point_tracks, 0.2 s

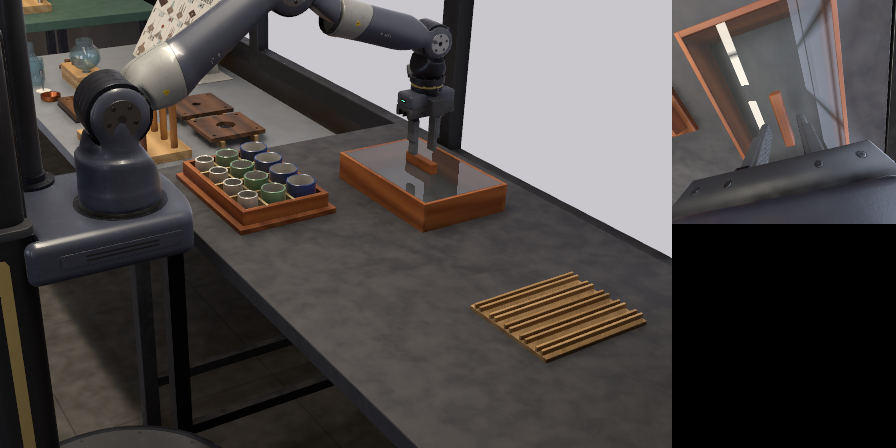R 178 -160 1889, -2 90 44, 84 -22 49, 38. Base. Camera 790, 3 -90 -44
0: (425.5, 89.2, 1.837)
1: (410.3, 147.8, 1.875)
2: (432.7, 142.9, 1.904)
base: (0.000, 0.000, 0.000)

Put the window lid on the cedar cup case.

0: (424.6, 99.5, 1.844)
1: (411.1, 157.4, 1.885)
2: (430.4, 152.9, 1.909)
